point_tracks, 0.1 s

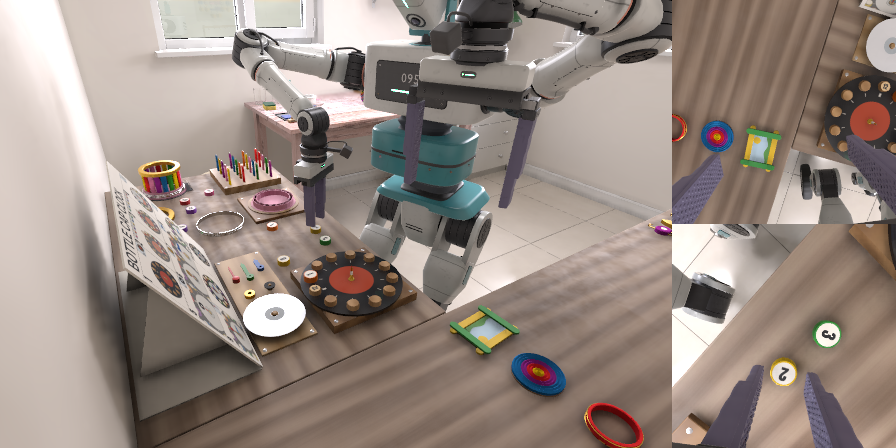R -55 -17 1038, -1 87 49, -43 44 -79, 42. L 171 -56 551, -1 87 49, -82 -28 50, 128. Base. Camera 537, 1 -87 -49
0: (313.6, 175.1, 0.979)
1: (319.9, 211.8, 1.063)
2: (308.9, 221.6, 1.013)
10: (469.2, 97.6, 0.492)
11: (407.1, 172.7, 0.588)
12: (508.3, 197.1, 0.514)
base: (0.000, 0.000, 0.000)

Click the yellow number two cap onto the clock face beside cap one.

0: (313.7, 182.0, 0.989)
1: (319.9, 217.8, 1.072)
2: (309.1, 227.9, 1.023)
10: (469.1, 97.9, 0.492)
11: (407.1, 172.9, 0.588)
12: (508.2, 197.2, 0.514)
